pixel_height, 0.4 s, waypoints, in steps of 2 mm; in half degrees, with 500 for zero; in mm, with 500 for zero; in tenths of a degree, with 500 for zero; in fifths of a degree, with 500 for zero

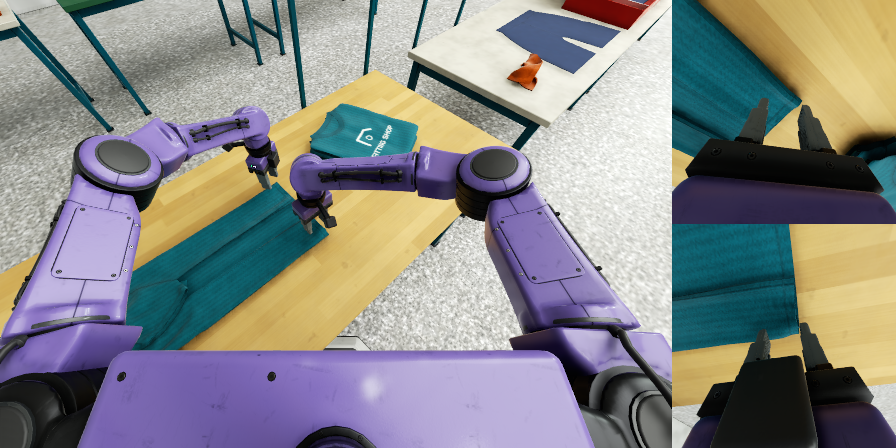R -59 624 363, 0 100 0, 74 0 67, 45. L -211 625 525, 0 100 0, 29 0 96, 43. Base. Head 0 60. Camera 1488, 0 87 50, 100 0 0

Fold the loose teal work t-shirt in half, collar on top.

L270178432501560500500 B500500500
